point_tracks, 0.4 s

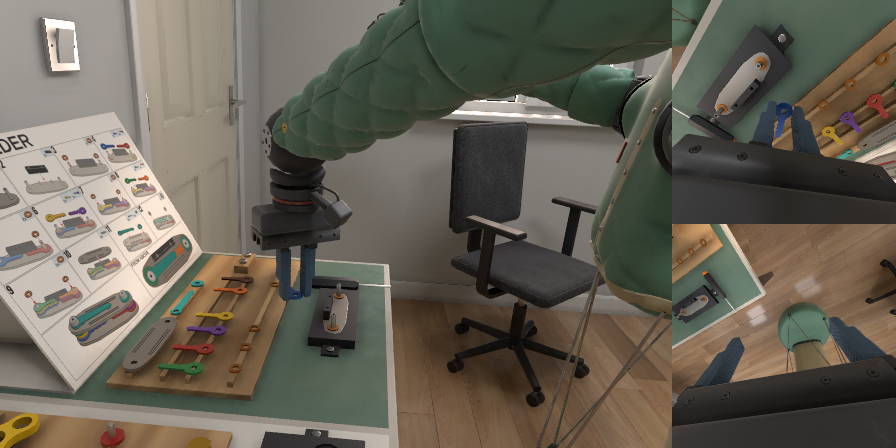R 140 -217 893, -4 95 32, 34 -29 89, 110. L -57 90 679, -4 95 32, -89 11 -44, 21. Base. Camera 1190, 4 -95 -32
0: (416.8, 35.4, 0.854)
1: (403.2, 107.9, 0.835)
2: (417.5, 102.6, 0.951)
10: (295.6, 205.5, 0.640)
11: (280.7, 289.9, 0.670)
12: (307.6, 284.9, 0.688)
base: (0.000, 0.000, 0.000)

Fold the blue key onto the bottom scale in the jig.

0: (416.9, 35.4, 0.854)
1: (403.3, 107.9, 0.835)
2: (417.6, 102.6, 0.951)
10: (335.7, 218.6, 0.625)
11: (324.6, 301.1, 0.664)
12: (339.2, 302.1, 0.663)
